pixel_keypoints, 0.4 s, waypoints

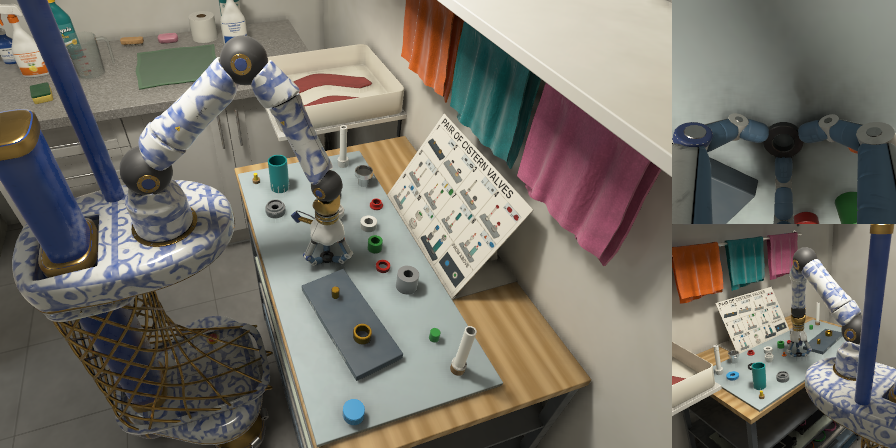R -23 92 1290, 0 72 69, 83 -39 41, 32, tips 0 -25 132, 21 12 132, -20 11 132. Base. Camera 1815, 0 -72 -70

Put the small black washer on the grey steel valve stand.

R491495480486548484498539480t500503499i496498498m504498498 B500500500
